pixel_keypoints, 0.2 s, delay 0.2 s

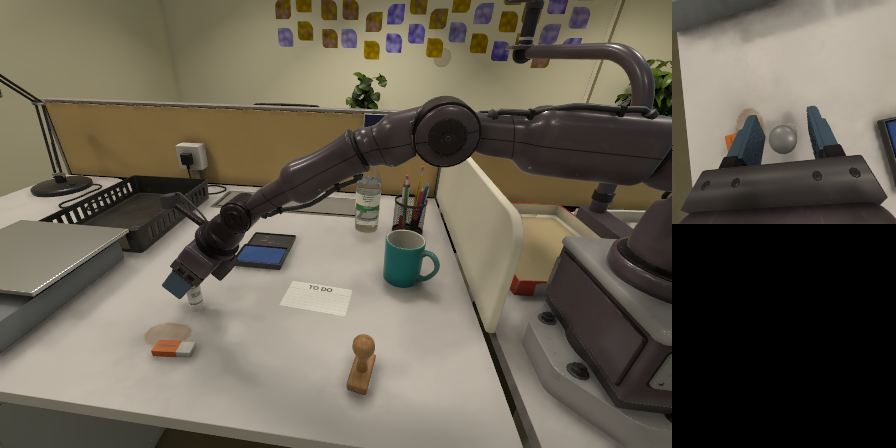R -262 91 559, -66 60 45, 19 -45 87, 54. Camera 415, 1 -89 -46

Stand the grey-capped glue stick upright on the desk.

R385520504344588532357569477
